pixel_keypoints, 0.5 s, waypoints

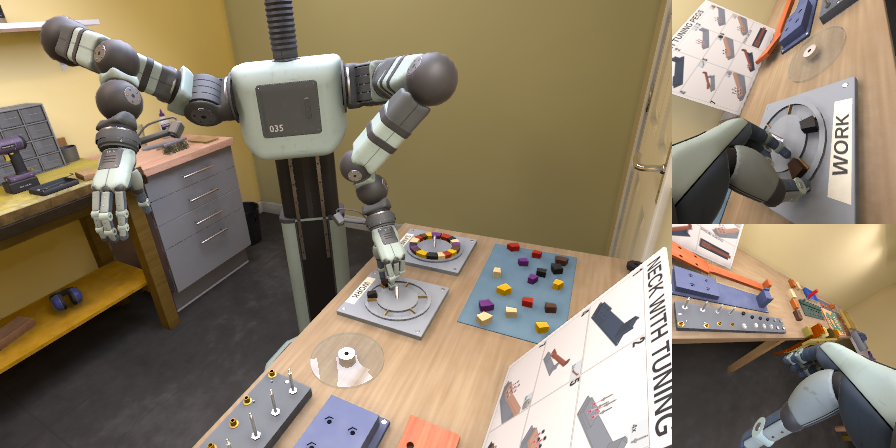R -331 -5 667, 9 90 43, 1 43 -90, 81, tips 13 -10 103, 18 89 104, 3 90 105, -11 90 102. L 110 123 877, 8 90 43, -29 -39 87, 19, tips 13 -17 105, 12 -59 105, 6 -37 55, -8 -35 50. Base. Camera 526, -9 -90 -43

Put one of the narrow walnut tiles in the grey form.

R275387500311475500284514500 L547502494544569497553585490t500498500i500496501m500500506r500501504 B500500500
